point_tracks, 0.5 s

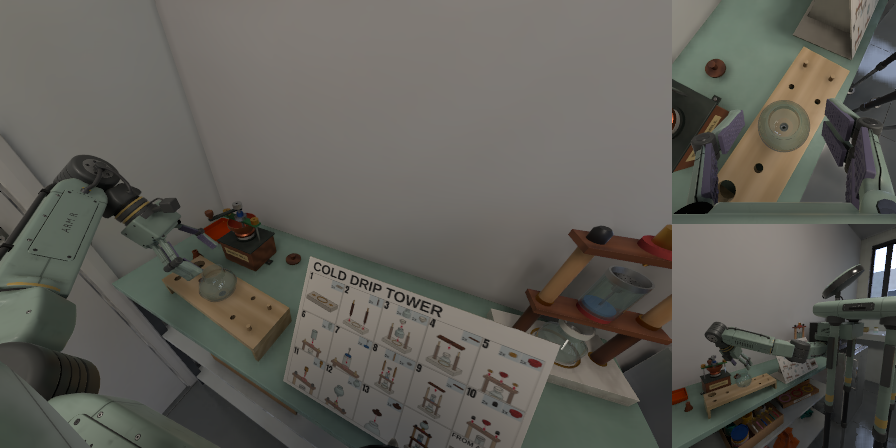R -318 79 534, 59 66 47, 1 58 -82, 86. Base. Camera 1347, 0 -82 -57
0: (152.6, 223.0, 0.478)
1: (211.3, 241.7, 0.578)
2: (189.8, 273.0, 0.491)
base: (0.000, 0.000, 0.000)

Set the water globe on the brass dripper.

0: (160.3, 235.5, 0.497)
1: (214.1, 254.4, 0.588)
2: (198.3, 279.5, 0.519)
